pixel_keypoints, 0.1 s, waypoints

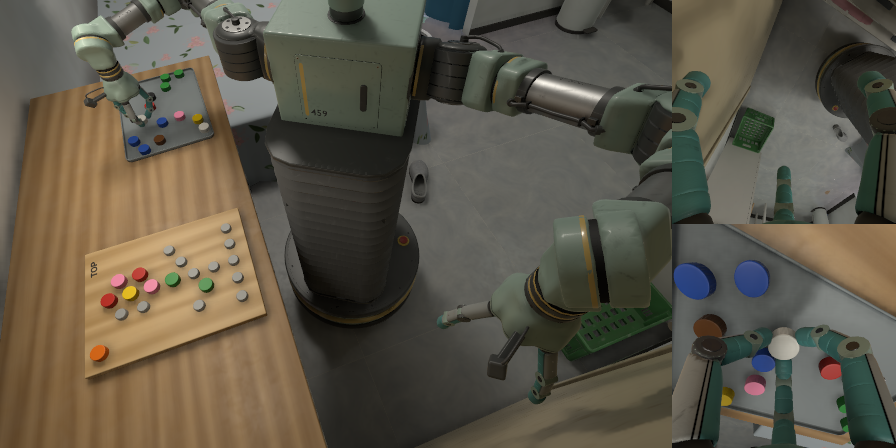R -587 -318 1108, 4 53 85, -30 -80 51, 26, tips 0 -21 146, 18 10 146, -18 10 146. L 236 155 520, 4 53 85, -97 -17 16, 142, tips 0 82 147, 71 -41 147, -71 -41 147. Base. Camera 1574, -4 -53 -85

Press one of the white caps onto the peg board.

R281323391304382404306370399t500509497i488494494m512493495 L703620500608644500728682500 B499500500
